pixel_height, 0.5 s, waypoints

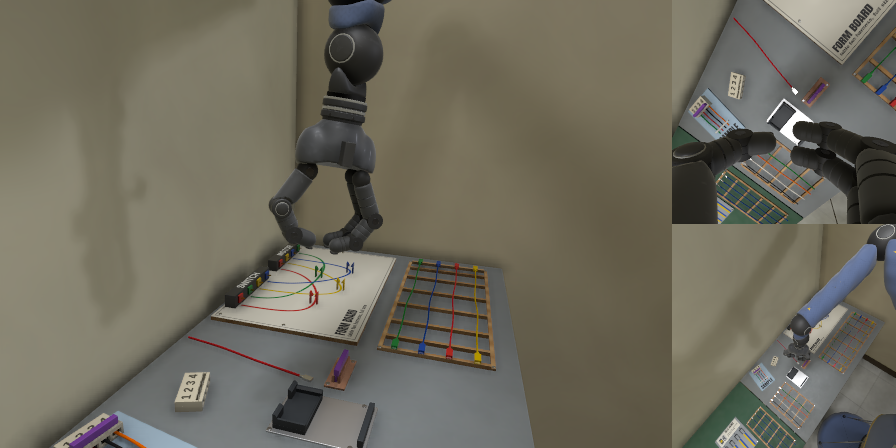R -14 212 626, -14 99 -7, 94 15 30, 16, tips 0 -20 159, 15 18 161, -15 18 161. Base. Camera 446, 1 27 96, 100 -4 0

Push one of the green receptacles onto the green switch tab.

R390257170503536486499t500500500i500501499m500501499 B500500500
